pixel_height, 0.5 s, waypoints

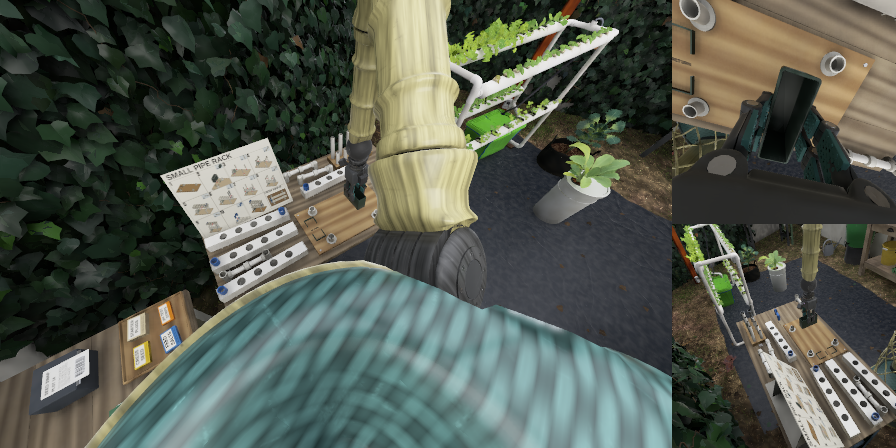R 78 717 632, 1 100 2, 84 -2 55, 39. Base. Camera 853, 0 84 55, 100 0 0

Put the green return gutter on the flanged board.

R339199127499502501492 B500500500
